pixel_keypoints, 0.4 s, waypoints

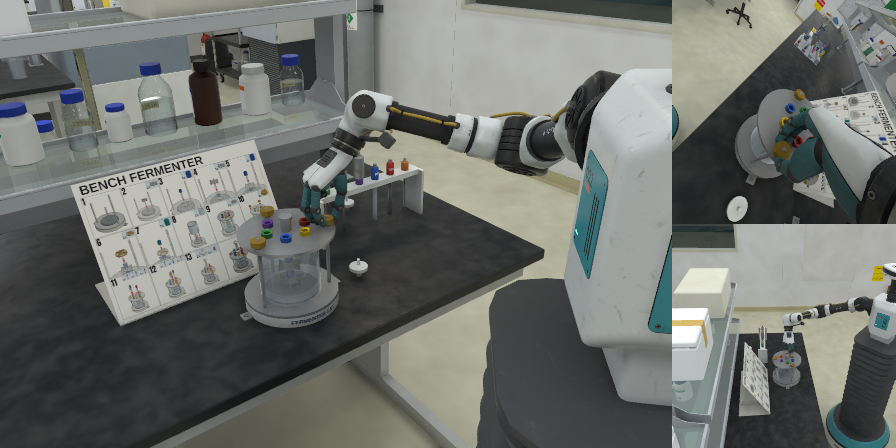R -17 -14 1159, 4 89 46, -84 28 -47, 20, tips 11 29 123, 24 63 124, 7 66 125, -10 40 59, -21 39 54. Base. Camera 710, -4 -89 -46

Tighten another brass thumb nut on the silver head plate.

R488405500496487495485489507t510526491i498490497m498483493r499502497l500502498 B500500500
